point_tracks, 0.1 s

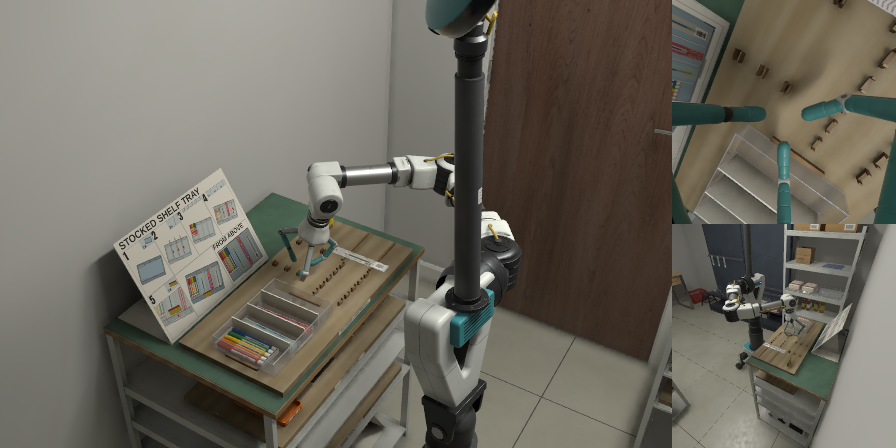R -97 132 2265, -25 69 68, 82 52 -24, 43, tips 0 -28 168, 24 14 167, -24 14 168. Base. Camera 1491, 0 -81 -59
0: (309.4, 241.3, 2.184)
1: (290.5, 264.7, 2.272)
2: (308.8, 276.9, 2.258)
3: (0.000, -0.028, 0.168)
4: (0.024, 0.014, 0.167)
5: (-0.024, 0.014, 0.168)
base: (0.000, 0.000, 0.000)

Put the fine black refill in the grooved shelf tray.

0: (324.6, 229.1, 2.237)
1: (308.7, 254.8, 2.326)
2: (326.9, 265.3, 2.307)
3: (0.000, -0.027, 0.167)
4: (0.023, 0.014, 0.167)
